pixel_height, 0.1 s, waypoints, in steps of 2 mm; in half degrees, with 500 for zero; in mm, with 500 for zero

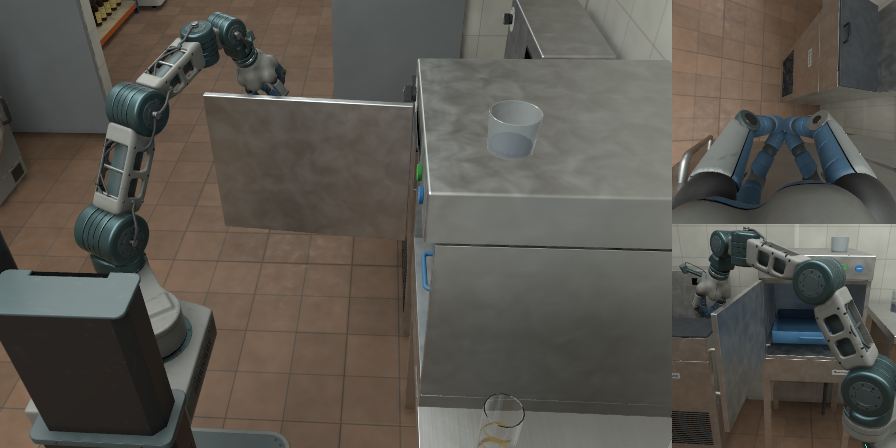R -170 751 1473, 35 84 42, 75 2 -66, 6, tips 0 -12 157, 10 0 156, 0 13 157, -11 0 156. Camera 1860, -1 63 78, 100 2 0

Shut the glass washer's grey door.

R270106554501501500494t500502499i499500499m500498498r502500499
